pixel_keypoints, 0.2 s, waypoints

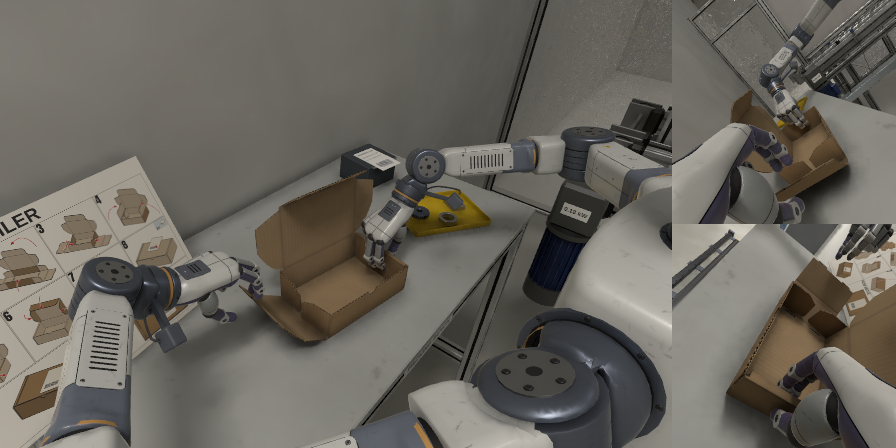R 103 81 1003, -3 80 60, -78 36 -52, 4, tips 15 38 123, 23 56 124, 6 57 124, -10 43 56, -22 42 51. L -150 127 745, 27 55 79, -66 70 -27, 37, tips 15 -22 124, 23 -74 125, 6 -75 125, -10 -40 66, -21 -39 59. Base. Camera 675, 7 -82 -57

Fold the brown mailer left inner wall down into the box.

R551493507550557505544562508t503524490i499490496m499488495r500500501l500500500 L351578489379652491407605490t500505500i500498500m500499501r500500500l500500501
